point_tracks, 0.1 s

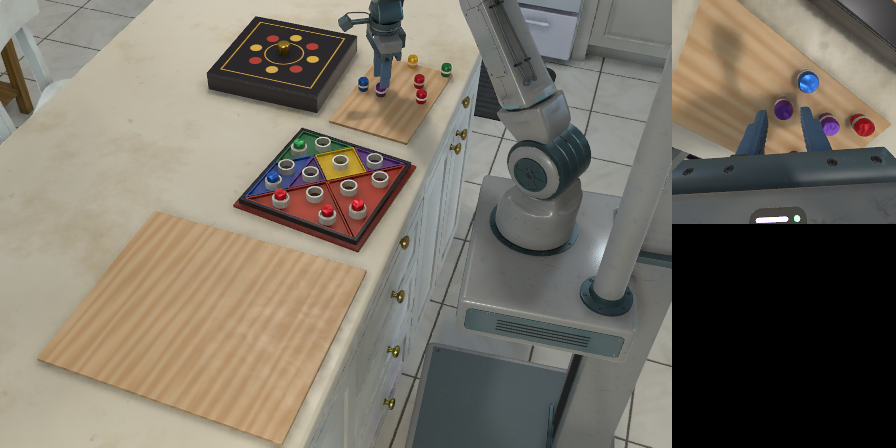R 102 -330 1840, -1 72 69, -26 -67 69, 37. Base. Camera 1096, 0 -72 -69
0: (383.4, 28.6, 1.757)
1: (384.4, 82.9, 1.820)
2: (376.9, 69.0, 1.860)
base: (0.000, 0.000, 0.000)

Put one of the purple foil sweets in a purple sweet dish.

0: (383.2, 32.3, 1.763)
1: (384.2, 86.4, 1.827)
2: (376.7, 72.4, 1.866)
